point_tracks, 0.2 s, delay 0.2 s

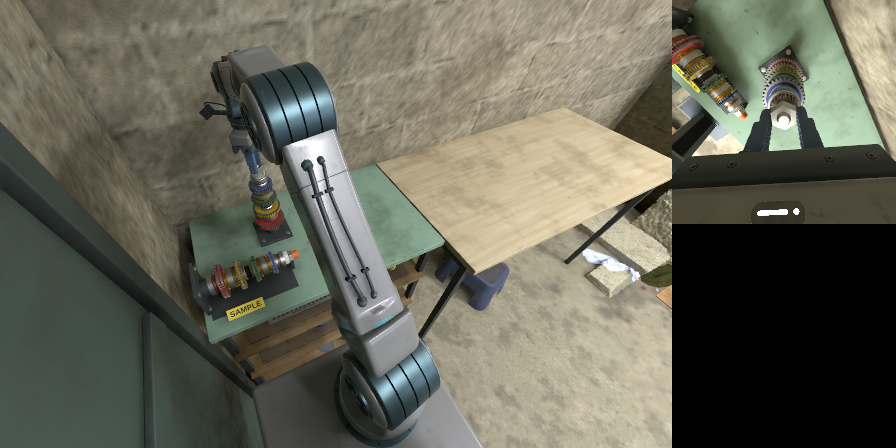R -218 -160 760, 0 66 76, 6 -75 65, 29. Camera 747, 0 -66 -75
0: (243.8, 123.0, 0.670)
1: (252.3, 169.7, 0.744)
2: (256.7, 158.5, 0.776)

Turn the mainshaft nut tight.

0: (243.8, 123.3, 0.670)
1: (251.6, 171.9, 0.739)
2: (257.5, 157.0, 0.782)
